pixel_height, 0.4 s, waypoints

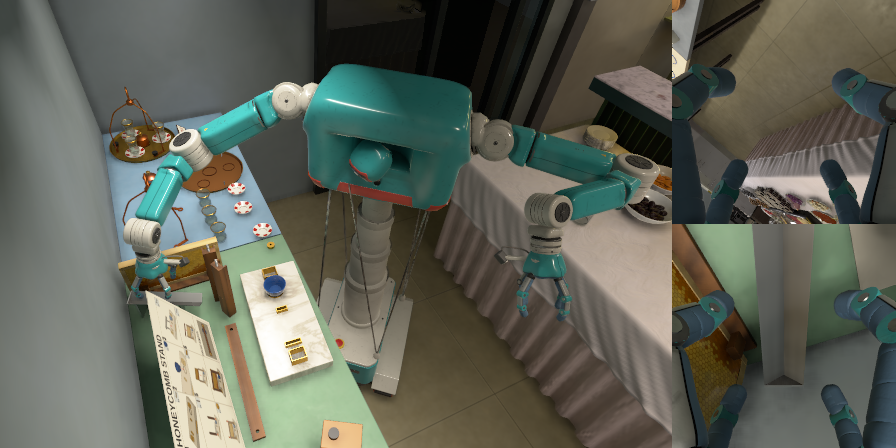R -460 1019 736, -8 100 -1, -67 -6 -74, 85, tips 0 -49 124, 49 0 123, 0 49 123, -49 0 123. L 481 777 529, 7 82 -57, -34 55 76, 82, tips 0 48 123, 48 0 123, 0 -47 123, -48 0 123. Base. Camera 1160, 3 71 70, 100 -4 0

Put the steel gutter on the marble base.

R161304041500500500501t500500500i500500500m500500500r500500500 L541307383500500500501t500500500i501500500m500499500r500500500 B500500500
